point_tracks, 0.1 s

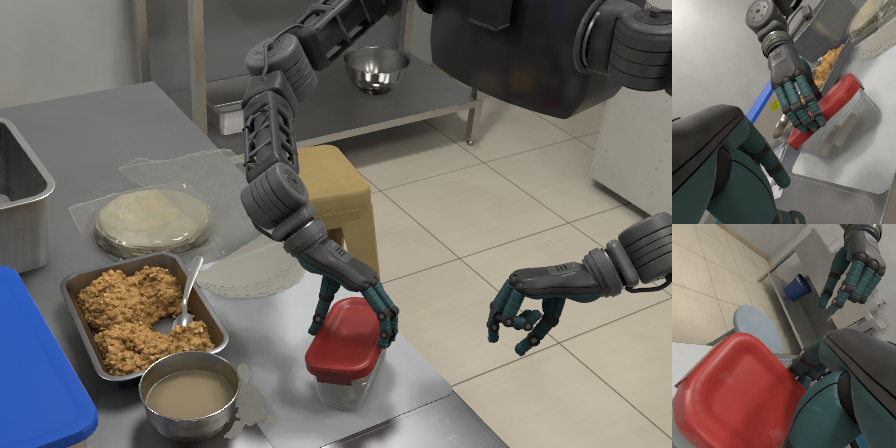R 23 152 1304, 2 97 25, 95 6 -31, 96, tips 15 -10 124, 21 101 125, 4 100 125, -12 99 122. L 230 153 1222, -42 87 26, 91 41 8, 13, tips 15 -27 125, 15 -67 126, 6 -44 75, -10 -40 66. Camera 918, 5 -84 -54
0: (349.7, 249.1, 1.274)
1: (312.9, 326.3, 1.322)
2: (390.5, 334.1, 1.287)
3: (0.015, -0.010, 0.124)
4: (0.021, 0.101, 0.125)
5: (0.004, 0.100, 0.125)
6: (-0.012, 0.099, 0.122)
10: (551.0, 260.7, 1.191)
11: (519.2, 343.2, 1.224)
12: (496.8, 333.2, 1.221)
13: (0.015, -0.027, 0.125)
14: (0.015, -0.067, 0.126)
15: (0.006, -0.044, 0.075)
16: (-0.010, -0.040, 0.066)

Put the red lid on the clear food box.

0: (356.1, 251.6, 1.273)
1: (319.9, 327.2, 1.319)
2: (387.8, 337.0, 1.291)
3: (0.014, 0.008, 0.128)
4: (0.021, 0.096, 0.126)
5: (0.004, 0.091, 0.125)
6: (-0.012, 0.096, 0.122)
10: (550.8, 260.6, 1.191)
11: (518.9, 343.1, 1.224)
12: (496.7, 333.2, 1.221)
13: (0.015, -0.028, 0.124)
16: (-0.010, -0.040, 0.065)
